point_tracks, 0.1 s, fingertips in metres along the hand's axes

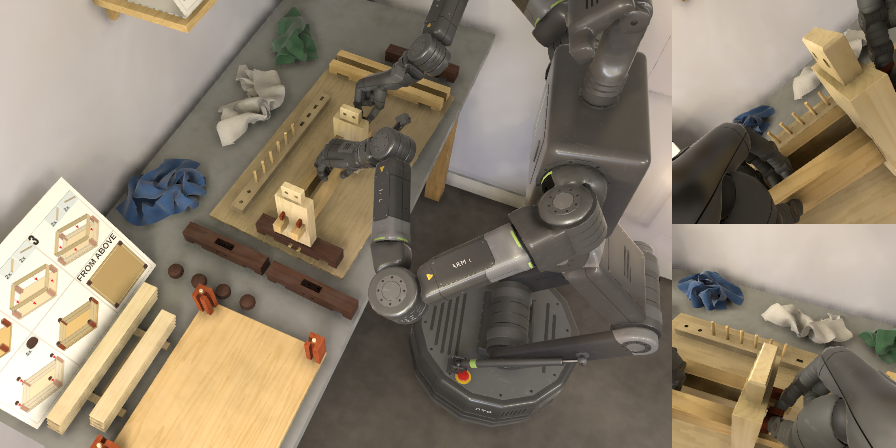R 68 -252 1422, -20 78 59, -82 -46 33, 0, tips 15 38 124, 16 56 125, 6 45 62, -10 43 55, -22 42 50. L 3 -124 1391, -15 48 86, 86 50 -12, 15, tips 16 -31 124, 22 -61 125, 4 -62 125, -13 -62 121, -27 -57 108. Base. Camera 1223, -3 -55 -83
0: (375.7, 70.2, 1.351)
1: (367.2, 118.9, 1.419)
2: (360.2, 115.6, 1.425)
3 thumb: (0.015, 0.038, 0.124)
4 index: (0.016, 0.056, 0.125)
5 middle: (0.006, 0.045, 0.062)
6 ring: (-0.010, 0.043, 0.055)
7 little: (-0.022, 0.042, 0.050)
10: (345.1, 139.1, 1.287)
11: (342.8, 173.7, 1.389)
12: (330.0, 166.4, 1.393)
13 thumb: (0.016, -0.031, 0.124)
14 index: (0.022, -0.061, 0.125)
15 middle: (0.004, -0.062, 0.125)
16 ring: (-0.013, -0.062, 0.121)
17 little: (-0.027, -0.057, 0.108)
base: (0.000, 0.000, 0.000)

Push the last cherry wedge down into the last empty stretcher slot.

0: (375.9, 73.4, 1.350)
1: (367.4, 121.0, 1.422)
2: (360.4, 117.6, 1.428)
3 thumb: (0.016, 0.047, 0.121)
4 index: (0.017, 0.047, 0.122)
6 ring: (-0.010, 0.043, 0.056)
10: (345.2, 139.1, 1.288)
11: (340.1, 172.1, 1.390)
12: (332.7, 167.9, 1.393)
13 thumb: (0.018, -0.055, 0.116)
14 index: (0.020, -0.048, 0.121)
15 middle: (0.004, -0.057, 0.123)
16 ring: (-0.012, -0.058, 0.120)
17 little: (-0.027, -0.057, 0.109)
